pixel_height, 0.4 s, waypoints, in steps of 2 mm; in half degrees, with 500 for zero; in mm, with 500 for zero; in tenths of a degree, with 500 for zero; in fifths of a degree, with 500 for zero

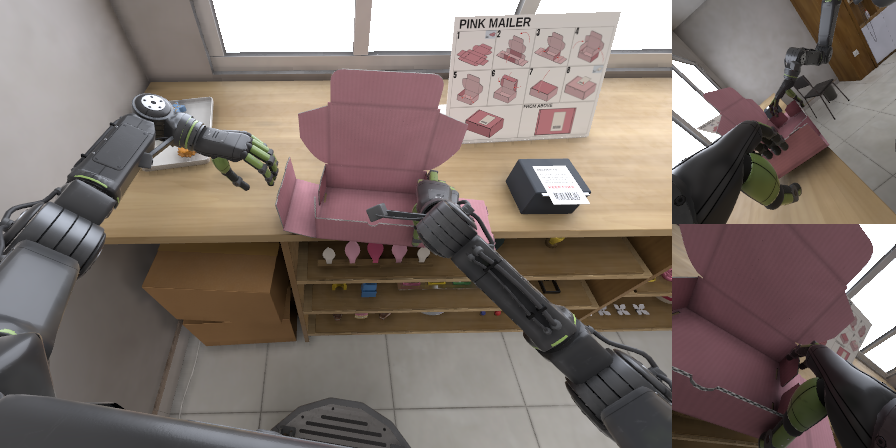R 176 522 419, 6 96 27, 21 -27 94, 96, tips 14 -14 120, 21 110 120, 3 128 113, -12 110 120, -28 107 100. L -167 482 476, 43 90 -6, -89 43 12, 51, tips 15 -14 124, 21 -80 125, 4 -80 125, -13 -81 122, -28 -83 110. Base. Head 8 53. Camera 1370, 0 80 60, 100 0 0

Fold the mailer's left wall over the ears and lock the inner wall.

R417219417493500501500t501501500i500500500m501487507r500501500 L260186437499500495499t500500500i500500500m500500500r500500500l500500500 B500500500 E500499
